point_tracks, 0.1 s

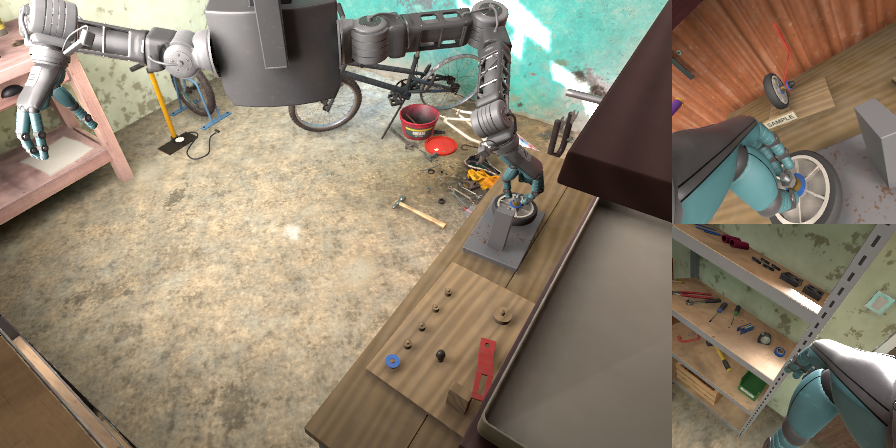R -533 -171 897, 18 75 63, -49 62 -61, 96, tips 15 -12 123, 21 106 124, 4 106 125, -13 107 122. L 463 -71 1150, 5 71 70, -93 -23 30, 24, tips 15 -27 124, 24 -66 125, 6 -67 125, -10 -40 66. Base. Camera 882, -6 -71 -70
0: (29.9, 79.1, 0.821)
1: (90.4, 122.6, 0.932)
2: (40.5, 152.3, 0.862)
3: (0.015, -0.012, 0.123)
4: (0.021, 0.106, 0.124)
5: (0.004, 0.106, 0.125)
6: (-0.013, 0.107, 0.122)
10: (528.6, 156.5, 1.066)
11: (507.8, 193.2, 1.157)
12: (525.9, 196.8, 1.144)
13: (0.015, -0.027, 0.124)
14: (0.024, -0.066, 0.125)
15: (0.006, -0.067, 0.125)
16: (-0.010, -0.040, 0.066)
base: (0.000, 0.000, 0.000)

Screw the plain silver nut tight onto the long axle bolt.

0: (29.9, 79.1, 0.821)
1: (90.4, 122.6, 0.932)
2: (40.4, 152.3, 0.862)
10: (527.8, 157.0, 1.065)
11: (507.9, 196.4, 1.148)
12: (525.0, 194.3, 1.150)
